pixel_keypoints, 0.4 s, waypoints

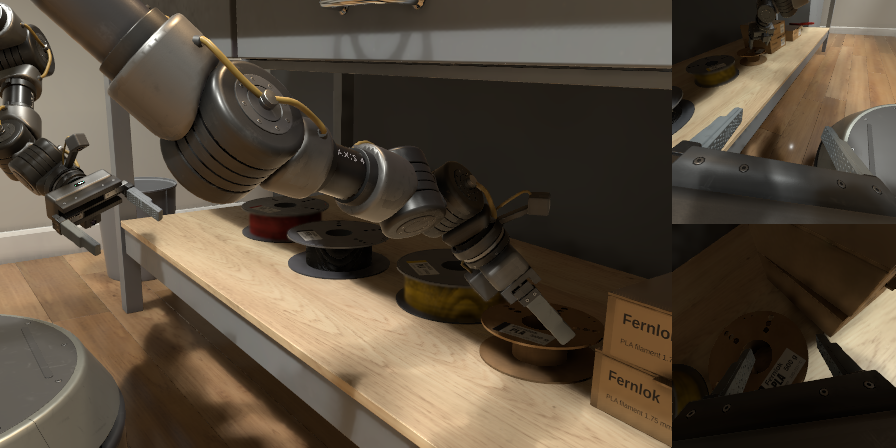R 270 118 861, 68 71 20, 4 24 -97, 86. L -325 7 1047, 79 49 -37, -59 43 -69, 110. Camera 404, 0 -97 -25

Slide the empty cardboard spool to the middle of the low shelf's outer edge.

R656567509 L240451500
